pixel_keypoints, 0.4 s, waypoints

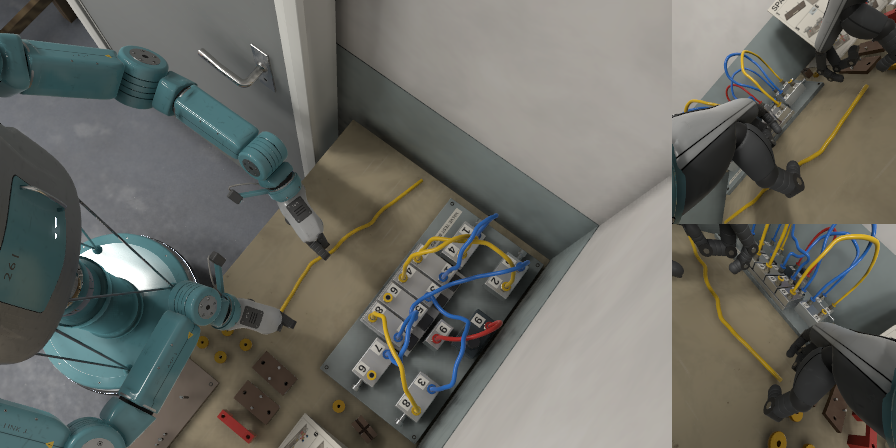R -138 180 1358, -1 13 99, 94 34 -4, 33, tips 15 13 110, 15 80 111, 6 43 74. L -46 38 1365, 17 42 89, -61 -67 43, 33, tips 15 -13 110, 15 -80 111, 6 -43 74. Base. Camera 1406, -1 -26 -97

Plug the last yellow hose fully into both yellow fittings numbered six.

R421620513415622512440644507t500499502i499501502m500500499 L475507500469513503487546511t500500500i499499501m500500499 B500500500
